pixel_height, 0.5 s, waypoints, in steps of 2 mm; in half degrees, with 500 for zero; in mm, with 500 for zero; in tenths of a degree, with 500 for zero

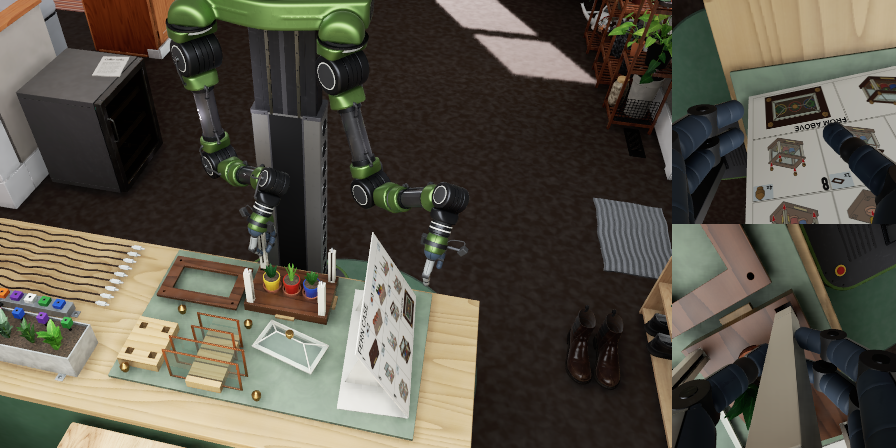R -212 1343 1290, -1 100 -1, 57 1 82, 9, tips 0 -14 145, 12 16 146, -12 10 145. L 284 1262 1128, 0 100 0, -44 0 -90, 59, tips 0 39 145, 12 -38 147, -12 -38 147. Base. Camera 2301, 1 69 72, 100 -1 0

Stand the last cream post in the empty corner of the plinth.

R262249476500500500491t500509496i500485494m500500500 L430271519500500500501t500499500i500500500m500500500 B500500500
